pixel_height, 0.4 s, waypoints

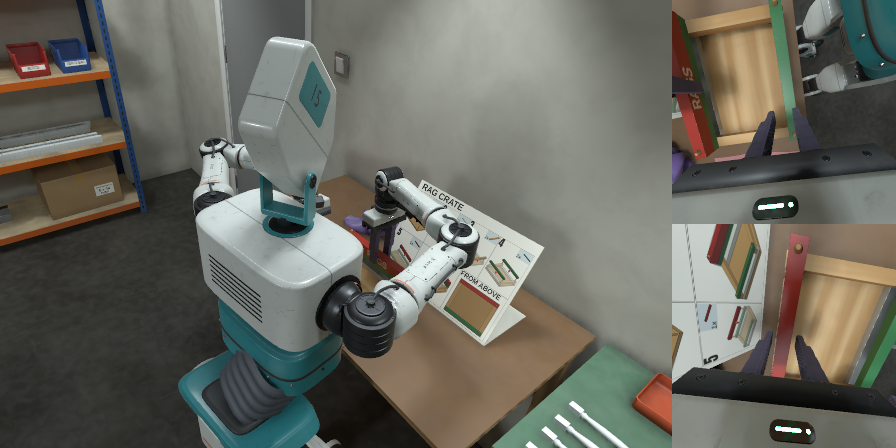R 166 845 1100, -1 100 0, -80 0 -61, 42. L -37 811 1047, 10 99 -14, -80 0 -60, 32. Base. Camera 941, 2 56 83, 100 -4 0

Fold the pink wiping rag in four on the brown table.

R390254136503496503493 L310255129 B500500500
